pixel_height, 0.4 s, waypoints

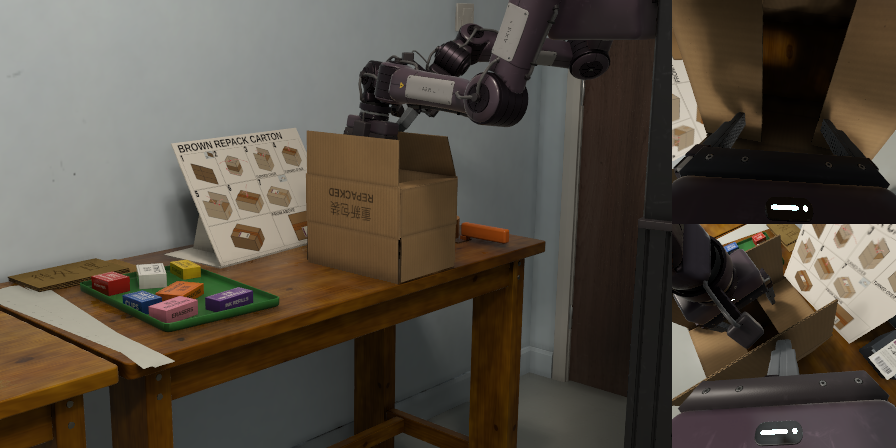R 137 232 2068, -61 77 -20, -31 0 95, 0. L 61 311 1962, -16 99 -2, 73 10 -67, 110. Base. Camera 520, 0 21 98, 100 0 0

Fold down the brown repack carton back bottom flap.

R384149251499497504500 L364174206501500501501 B500500500
